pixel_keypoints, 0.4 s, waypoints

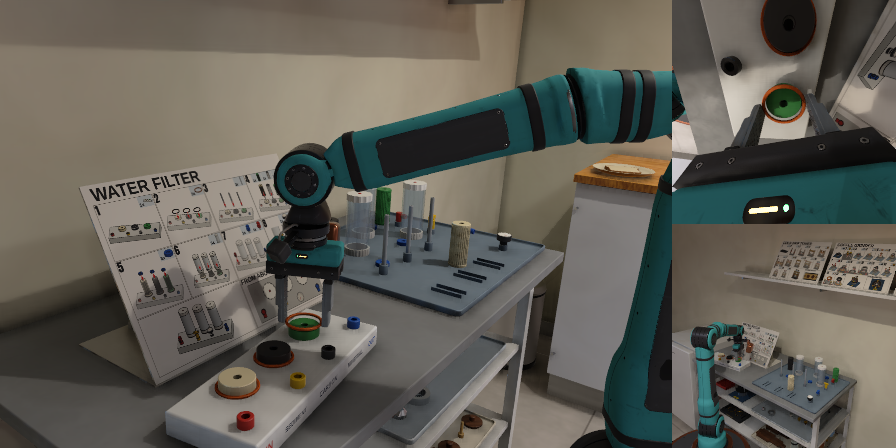R -50 143 904, -3 96 29, -98 -8 16, 58. Camera 461, 4 -96 -28

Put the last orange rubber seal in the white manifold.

R469537504490649504445642503
